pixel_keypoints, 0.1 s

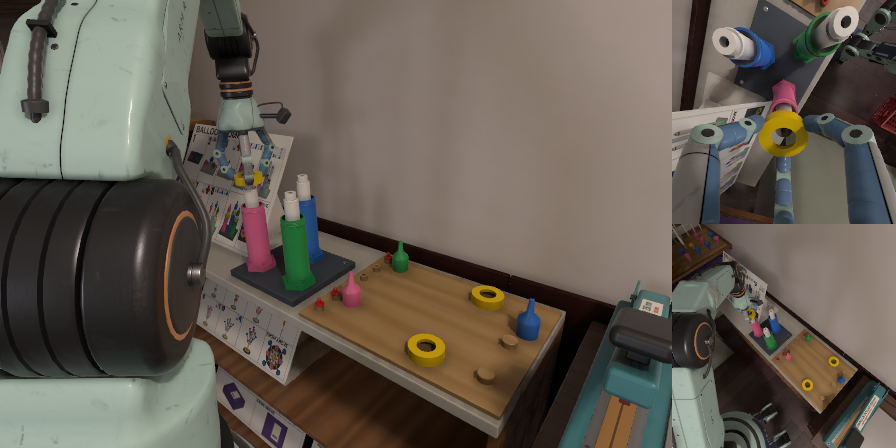R -177 -100 820, 5 92 40, -71 31 -63, 49, tips 0 -33 146, 27 16 145, -29 16 146. Base. Camera 448, -5 -92 -40

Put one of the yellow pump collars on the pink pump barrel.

R405342504424427499401437511t500520492i478486490m524484489 B500500500
